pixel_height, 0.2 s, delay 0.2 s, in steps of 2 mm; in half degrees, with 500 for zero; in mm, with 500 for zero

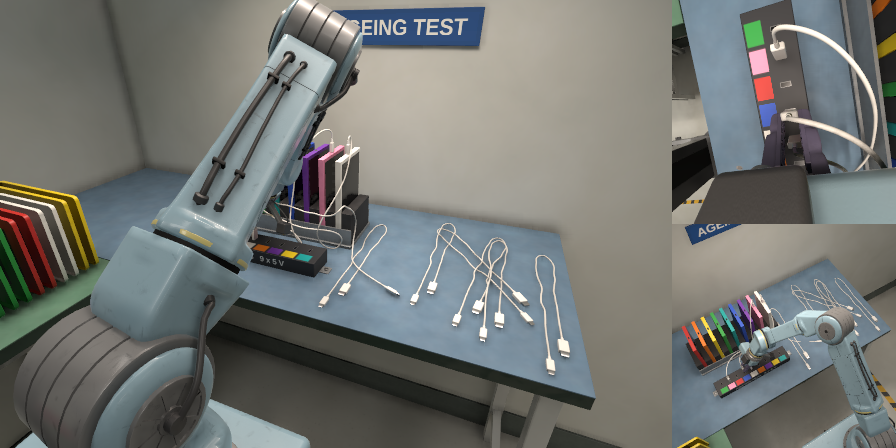R -217 393 788, -53 82 22, 38 0 92, 15. Camera 1271, 0 45 89, 100 0 0

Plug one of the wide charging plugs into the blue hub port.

R242221439500500500485
